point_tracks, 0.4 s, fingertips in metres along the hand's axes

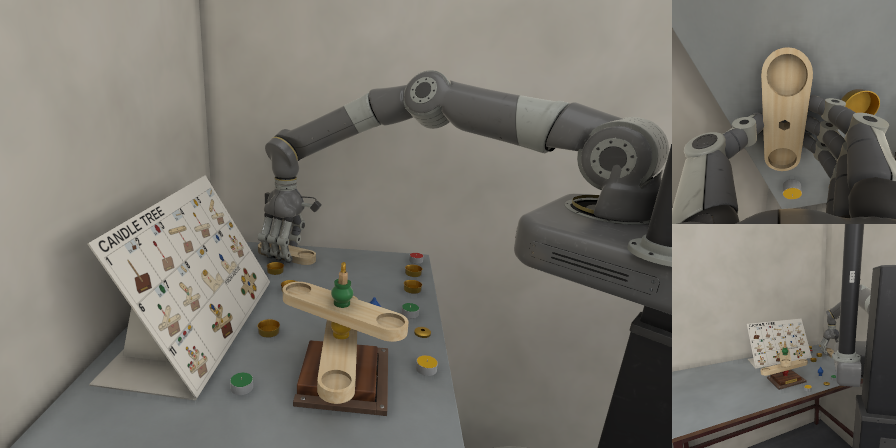R -138 68 1313, -3 94 34, -45 29 -84, 50, tips 0 -37 175, 30 36 178, 0 37 178, -30 37 178. Base. Camera 544, 3 -94 -34
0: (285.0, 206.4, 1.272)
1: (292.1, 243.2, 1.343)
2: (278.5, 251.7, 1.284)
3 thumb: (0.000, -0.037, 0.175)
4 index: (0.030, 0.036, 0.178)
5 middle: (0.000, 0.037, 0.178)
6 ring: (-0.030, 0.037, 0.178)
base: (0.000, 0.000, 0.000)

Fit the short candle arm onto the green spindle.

0: (285.1, 198.8, 1.261)
1: (290.8, 237.2, 1.325)
2: (280.2, 243.7, 1.278)
3 thumb: (0.000, -0.022, 0.172)
4 index: (0.030, 0.027, 0.177)
5 middle: (0.000, 0.027, 0.177)
6 ring: (-0.030, 0.028, 0.177)
